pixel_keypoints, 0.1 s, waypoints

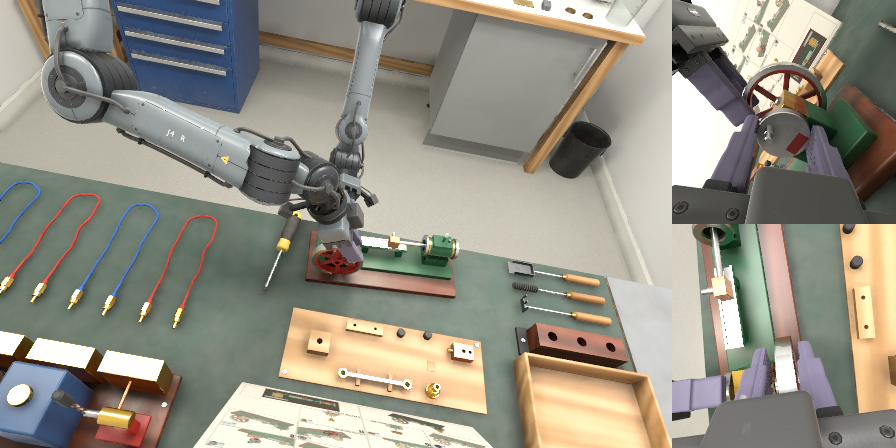R 35 48 794, 35 59 73, -5 79 -61, 27. L 8 12 874, -6 79 -61, -42 53 73, 47. Base. Camera 768, 13 -60 -79

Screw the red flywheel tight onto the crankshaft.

R471476501503516494502545494 L506445501497516497509495505 B500500500
